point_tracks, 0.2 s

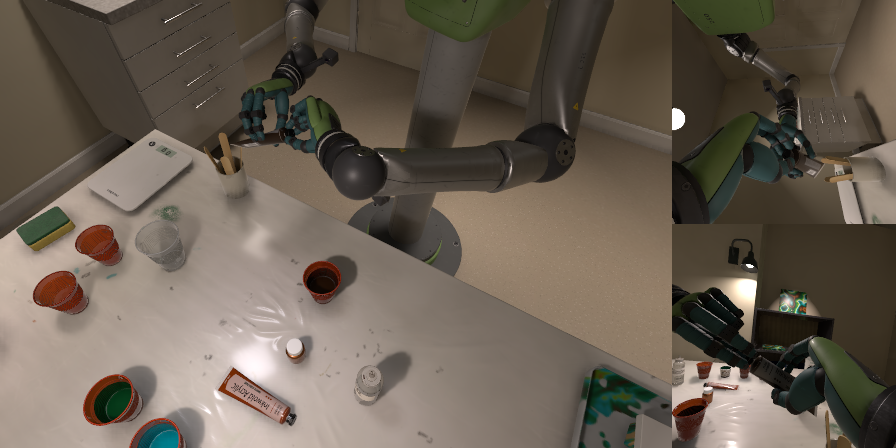R -135 -170 707, -3 100 -4, -62 -5 -78, 29, tips 14 24 124, 23 67 126, 6 68 125, -10 43 56, -22 42 51. L -79 -165 665, -76 -3 64, -29 91 -29, 10, tips 15 -34 124, 24 -59 125, 6 -60 125, -10 -41 57, -22 -41 51. Camera 699, 0 -59 -81
0: (267.9, 75.1, 0.712)
1: (275.3, 138.5, 0.726)
2: (255.9, 132.6, 0.688)
3: (0.014, 0.024, 0.124)
4: (0.023, 0.067, 0.126)
5: (0.006, 0.068, 0.125)
6: (-0.010, 0.043, 0.056)
7: (-0.022, 0.042, 0.051)
10: (343.0, 123.5, 0.587)
11: (289.4, 139.8, 0.660)
12: (294.7, 126.0, 0.669)
13: (0.015, -0.034, 0.124)
14: (0.024, -0.059, 0.125)
15: (0.006, -0.060, 0.125)
16: (-0.010, -0.041, 0.057)
17: (-0.022, -0.041, 0.051)

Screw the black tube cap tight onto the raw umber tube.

0: (267.8, 75.0, 0.712)
1: (272.5, 137.6, 0.721)
2: (258.9, 133.4, 0.694)
3: (0.016, 0.038, 0.121)
4: (0.023, 0.060, 0.123)
5: (0.006, 0.062, 0.123)
6: (-0.010, 0.042, 0.056)
7: (-0.021, 0.041, 0.052)
10: (342.7, 123.3, 0.587)
11: (288.9, 135.6, 0.659)
12: (295.3, 130.2, 0.671)
13: (0.015, -0.046, 0.121)
14: (0.023, -0.055, 0.123)
15: (0.006, -0.054, 0.123)
16: (-0.010, -0.043, 0.056)
17: (-0.021, -0.041, 0.051)
